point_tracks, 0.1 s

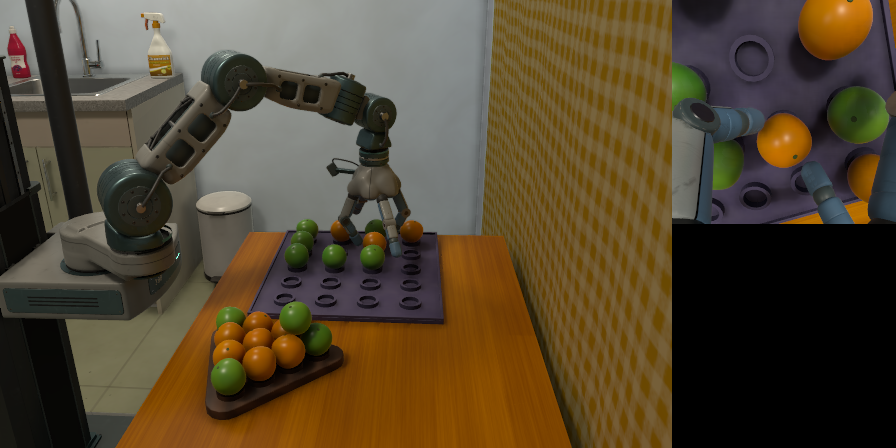R 82 24 1344, 3 93 37, 96 -14 25, 54, tips 0 -36 157, 124 0 138, 0 37 158, -124 0 138. Base. Camera 580, -3 -93 -37
0: (373.3, 180.3, 1.299)
1: (357.2, 237.0, 1.335)
2: (390.3, 232.1, 1.353)
3: (0.000, -0.036, 0.157)
4: (0.124, 0.000, 0.138)
5: (0.000, 0.037, 0.158)
6: (-0.124, 0.000, 0.138)
base: (0.000, 0.000, 0.000)

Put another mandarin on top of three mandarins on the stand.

0: (373.2, 182.5, 1.301)
1: (358.9, 238.9, 1.338)
2: (388.7, 234.4, 1.354)
3: (0.000, -0.032, 0.157)
5: (0.000, 0.032, 0.158)
